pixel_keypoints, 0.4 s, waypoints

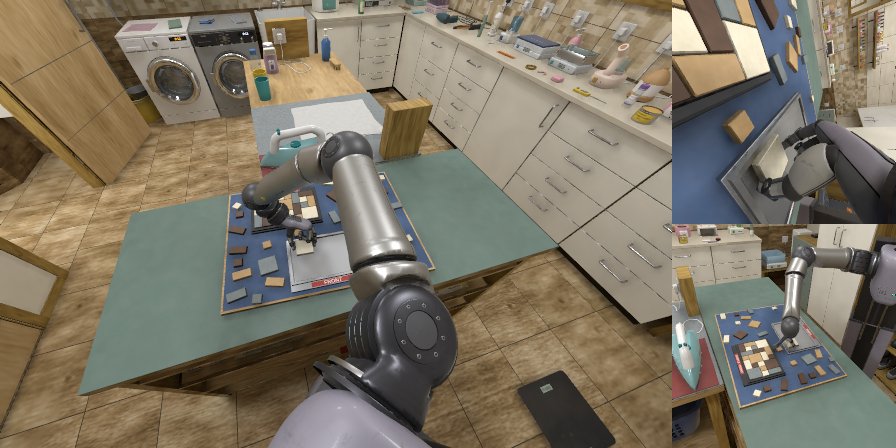R -95 62 708, 9 88 48, 98 -17 13, 31, tips 13 9 105, 13 67 106, 5 38 53, -8 36 47. Base. Head -57 52. Camera 633, 0 -61 -79

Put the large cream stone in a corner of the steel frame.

R461476504461532505475528503t500499500i500501500m500500500r500500500 B500500500
